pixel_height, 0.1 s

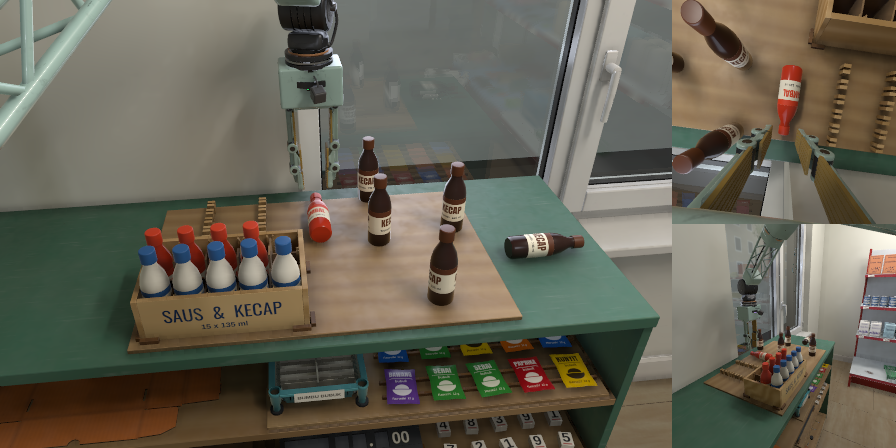R -56 557 1037, 0 100 0, -99 0 -10, 47. Base. Camera 647, -1 55 84, 100 2 0

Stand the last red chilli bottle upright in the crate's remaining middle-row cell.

R314186062 B500500500
